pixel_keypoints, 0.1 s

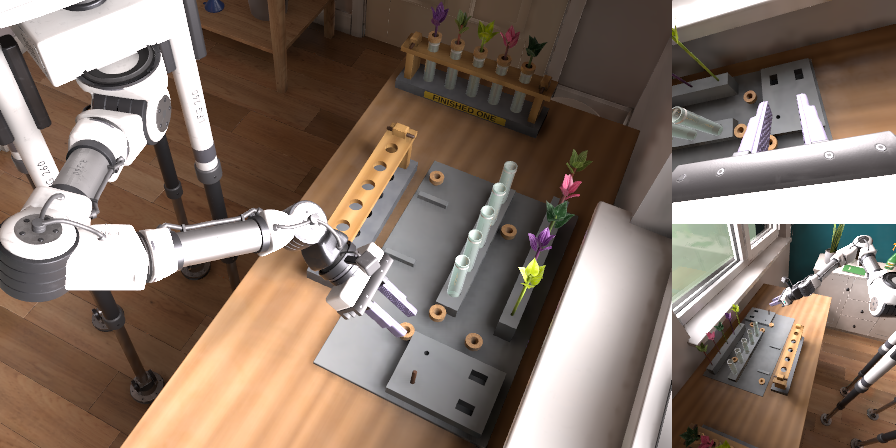R 105 150 1065, 71 66 25, -47 70 -54, 31. Base. Camera 1880, 1 -60 -80

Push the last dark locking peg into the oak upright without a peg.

R519612504580664502566703502 B500500500
